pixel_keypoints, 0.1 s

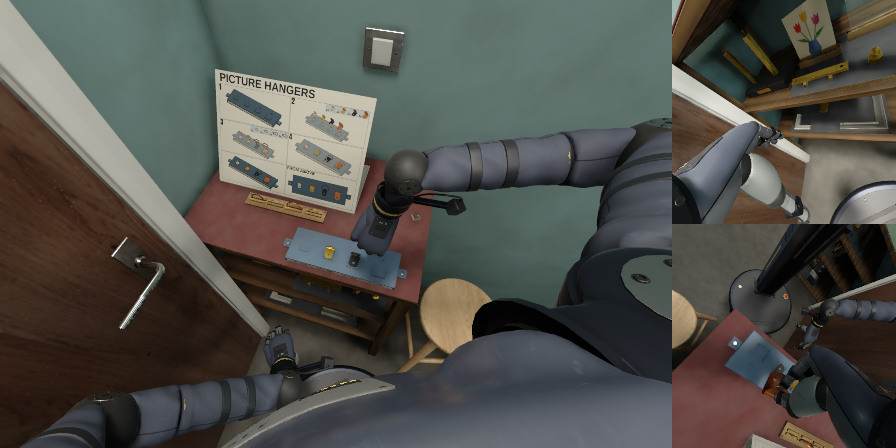R 85 27 649, -3 2 100, -34 94 -3, 0, tips 15 39 124, 17 50 125, 7 45 63, -10 42 56, -22 42 51. L -130 365 828, 0 54 84, 37 78 -50, 96, tips 15 12 123, 21 -106 124, 4 -106 125, -13 -107 122, -28 -104 102. Base. Head -21 57. Camera 1535, 0 -54 -84

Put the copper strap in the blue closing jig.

R558539541548524533544540534t502511496i502491497m500500500r500500500l500500500 L447677500 B500500500 E500500
